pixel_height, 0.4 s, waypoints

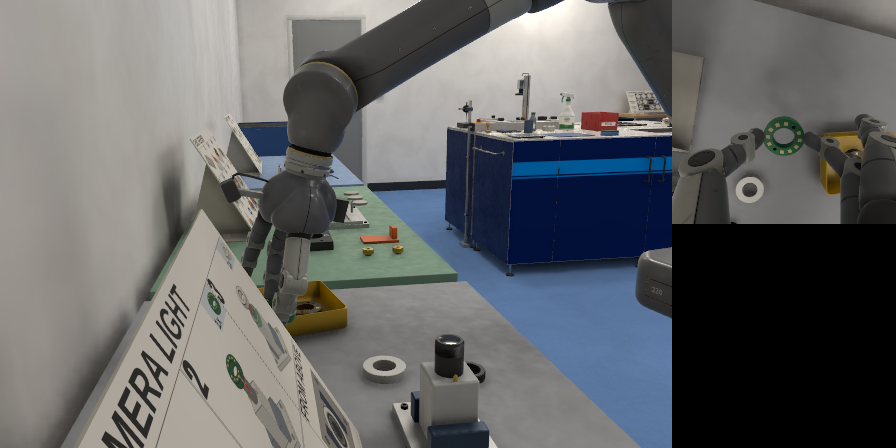R -87 273 717, -26 97 0, -26 -7 96, 51, tips 0 -38 176, 30 100 174, 0 36 178, -30 97 176. Base. Camera 376, -1 23 97, 100 2 0

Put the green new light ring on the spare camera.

R306283136491529513485t500513497i500495502m500480495r500497501
